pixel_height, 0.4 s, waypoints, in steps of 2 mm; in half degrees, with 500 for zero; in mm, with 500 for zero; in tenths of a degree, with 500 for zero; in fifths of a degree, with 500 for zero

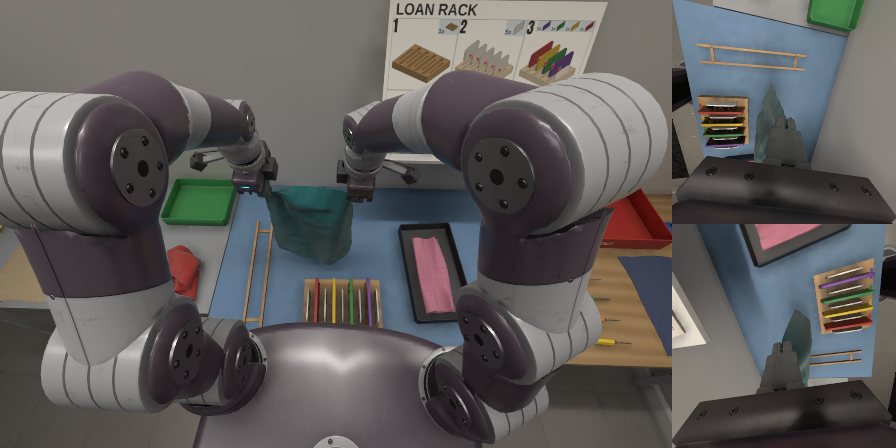R 47 512 403, -1 98 21, -8 21 -97, 2. L -159 513 417, 1 98 21, 9 -21 97, 2. Base. Head 5 57. Camera 1675, 0 84 54, 100 0 0

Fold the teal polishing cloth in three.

R360195581495500492498 L259189582498499500498 B500500500 E501500
